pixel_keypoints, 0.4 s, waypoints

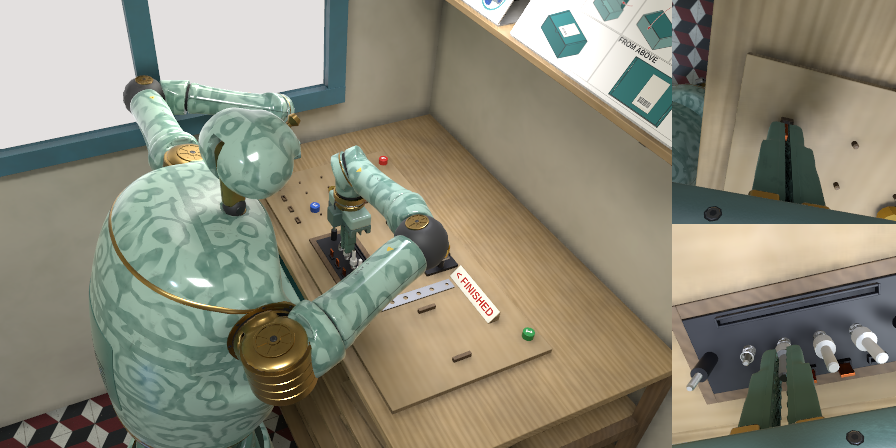R 26 46 1505, -3 76 66, 43 60 -68, 7. L -146 -103 1712, -2 76 65, 90 -27 34, 2. Base. Camera 1080, 2 -76 -65

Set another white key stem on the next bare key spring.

R513468502507522505514541498 L439376500444435499438437501 B500500500
